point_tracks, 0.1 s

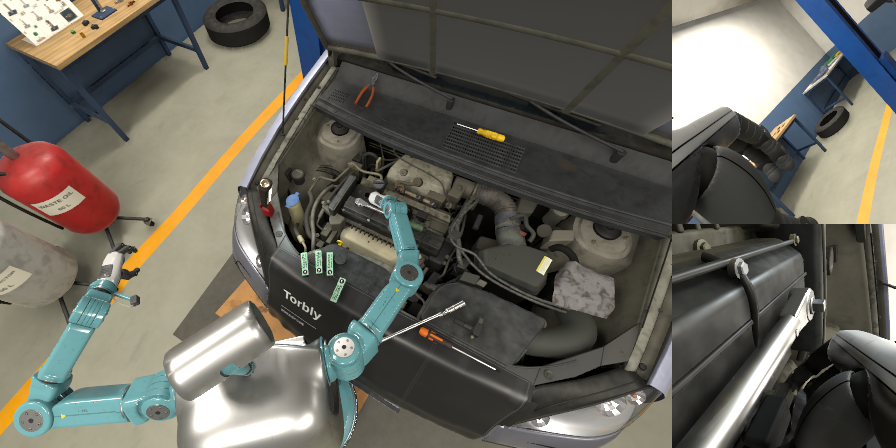R 204 -112 1373, 41 -17 90, -86 -40 31, 36, tips 10 12 124, 14 81 125, 6 45 62. L -637 116 996, -3 -2 100, 20 98 3, 46, tips 15 -16 124, 21 -77 125, 4 -77 125. Base. Camera 2006, -7 -48 -88
0: (373.7, 200.3, 1.265)
1: (387.8, 199.7, 1.364)
2: (376.2, 194.9, 1.381)
3: (0.010, 0.012, 0.124)
4: (0.014, 0.081, 0.125)
5: (0.006, 0.045, 0.062)
10: (106.8, 265.5, 0.876)
11: (135.2, 269.9, 0.997)
12: (130.8, 249.4, 0.995)
13: (0.015, -0.016, 0.124)
14: (0.021, -0.077, 0.125)
15: (0.004, -0.077, 0.125)
base: (0.000, 0.000, 0.000)

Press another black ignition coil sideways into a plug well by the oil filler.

0: (374.2, 202.3, 1.273)
1: (386.2, 200.8, 1.375)
2: (377.8, 197.2, 1.387)
3: (0.017, 0.046, 0.116)
4: (0.018, 0.048, 0.117)
10: (107.1, 265.3, 0.877)
11: (135.4, 269.6, 0.997)
12: (131.0, 249.2, 0.996)
14: (0.021, -0.078, 0.125)
